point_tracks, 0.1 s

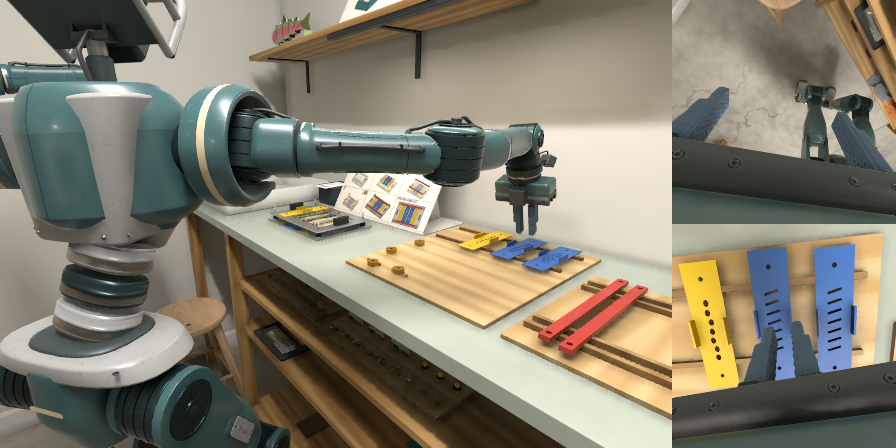R 434 9 848, 24 88 41, 68 15 -72, 17. L -614 -183 1041, 3 96 28, 96 5 -29, 110. Base. Camera 327, -3 -96 -28
0: (523.4, 178.2, 0.798)
1: (516.8, 225.8, 0.861)
2: (533.6, 228.3, 0.834)
10: (107.4, 113.0, 1.008)
11: (134.5, 157.7, 1.022)
12: (98.2, 157.6, 1.060)
base: (0.000, 0.000, 0.000)

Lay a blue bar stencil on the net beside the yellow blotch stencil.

0: (526.7, 184.9, 0.798)
1: (520.4, 231.5, 0.862)
2: (536.5, 235.1, 0.833)
10: (107.4, 113.1, 1.008)
11: (134.5, 157.7, 1.022)
12: (98.1, 157.7, 1.060)
